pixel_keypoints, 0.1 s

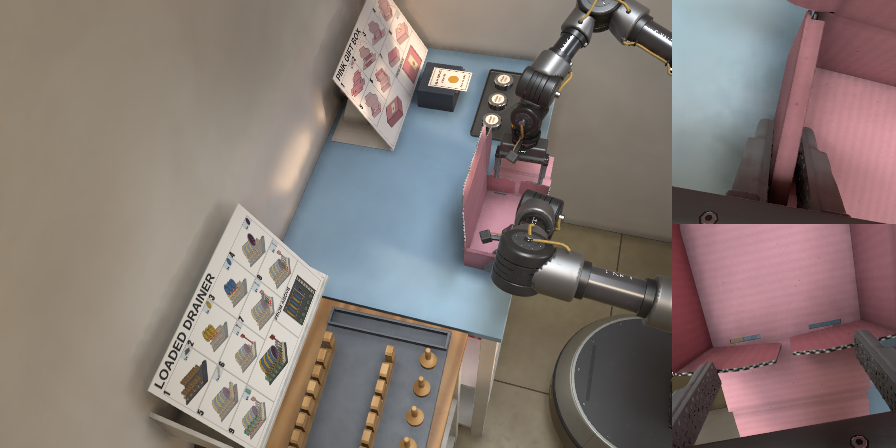R 474 -123 1772, 7 68 73, -94 -20 27, 100. L 387 99 1705, -28 39 88, 33 -82 47, 17. Base. Camera 2382, -13 -55 -83

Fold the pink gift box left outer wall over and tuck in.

R685378504704437503655424504 L676534504653553503651568505
